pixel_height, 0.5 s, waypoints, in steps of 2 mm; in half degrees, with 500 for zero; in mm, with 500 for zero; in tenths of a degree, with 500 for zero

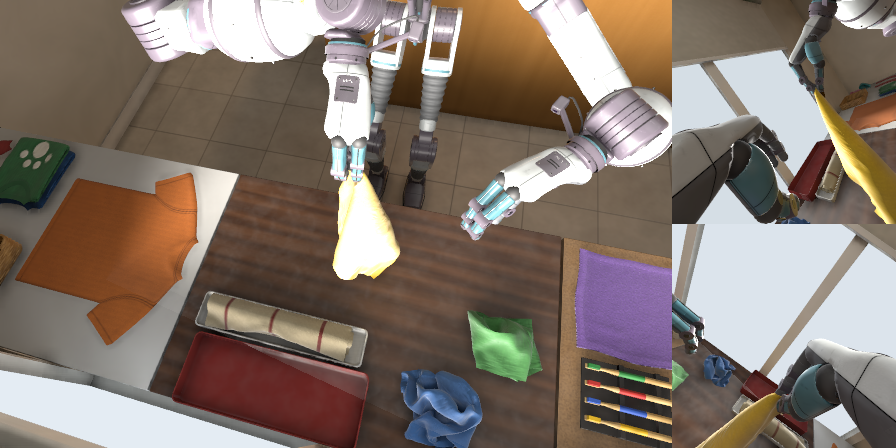R -10 599 404, -4 98 -20, -17 -20 -96, 0, tips 19 52 153, 30 66 156, 6 61 155. L 220 679 339, -42 87 -26, 75 49 44, 55, tips 22 -20 153, 30 -96 155, 6 -95 155. Base. Camera 1812, -6 89 45, 100 7 0

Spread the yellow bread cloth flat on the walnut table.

R352167606t506530486i499477490m501490495 L485219566500500500501t500500500m500500500 B501501500
